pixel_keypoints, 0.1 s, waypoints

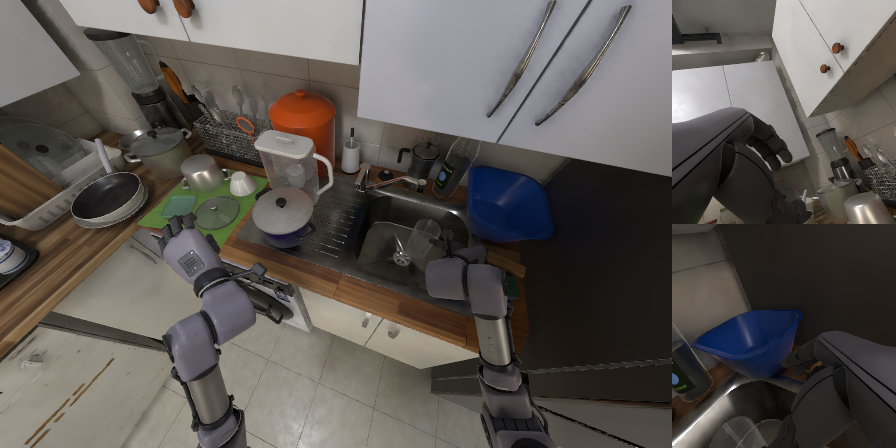R 334 52 632, 3 -25 97, 100 4 -3, 96, tips 15 -12 123, 26 106 124, 5 106 125, -16 106 122, -40 102 103. L -310 13 509, -44 -34 83, 45 72 54, 41, tips 15 -19 124, 23 -75 125, 5 -75 125, -13 -76 122, -34 -75 110. Base. Head -5 54. Camera 1578, 0 -59 -81

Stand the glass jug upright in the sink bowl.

done
